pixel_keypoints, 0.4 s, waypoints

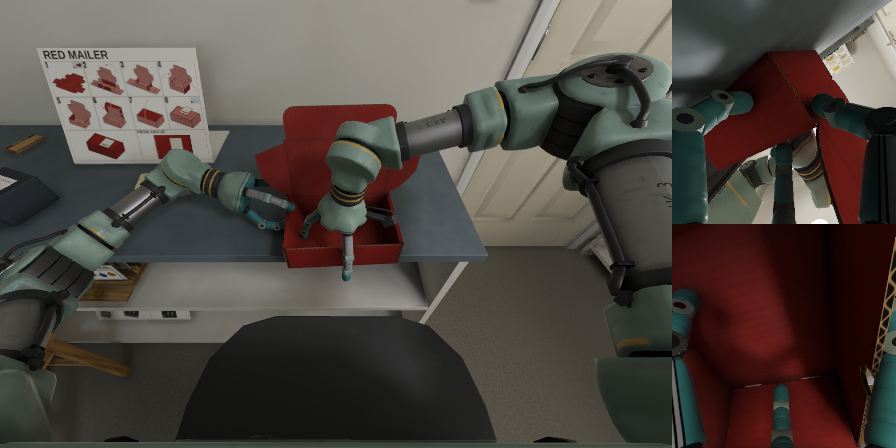R -3 40 564, -14 61 78, -67 52 -53, 142, tips 0 -84 146, 71 41 146, -62 32 150. L -108 -37 580, 94 31 15, 18 -81 56, 59, tips 0 36 146, 34 -20 146, -31 -18 147. Base. Head 0 49. Camera 1271, 0 -66 -75

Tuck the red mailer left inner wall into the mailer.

R506473504519499507468561493t500510503i500500500m474526483 L403455518458465507452496524t500500500i490504499m501500500 B500500500
